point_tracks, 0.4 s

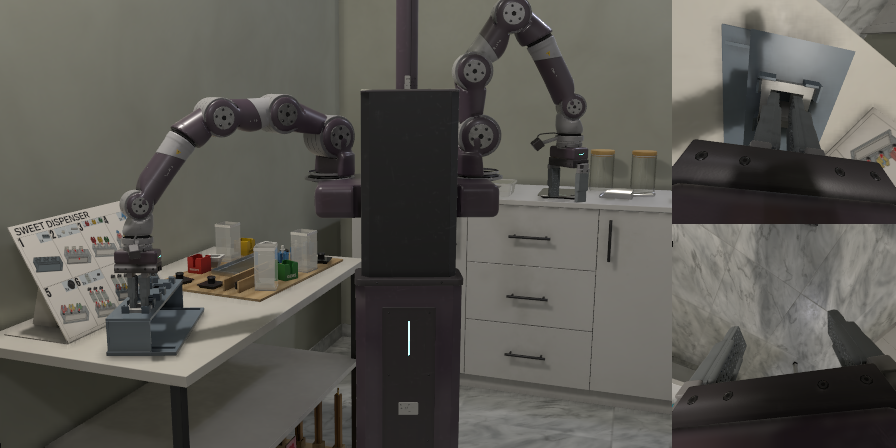R 590 -75 1934, 1 98 19, -37 -17 91, 94. L -443 180 1706, 0 99 10, -100 0 1, 13. Base. Camera 592, -1 -98 -19
0: (568.0, 146.6, 1.912)
1: (580.6, 196.7, 1.883)
2: (551.5, 190.7, 1.986)
10: (136.9, 249.9, 1.693)
11: (130.9, 302.7, 1.706)
12: (145.6, 302.7, 1.705)
base: (0.000, 0.000, 0.000)

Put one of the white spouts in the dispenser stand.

0: (567.8, 146.6, 1.912)
1: (580.5, 196.6, 1.882)
2: (551.4, 190.7, 1.986)
10: (136.4, 241.3, 1.691)
11: (132.0, 294.2, 1.703)
12: (143.6, 294.2, 1.703)
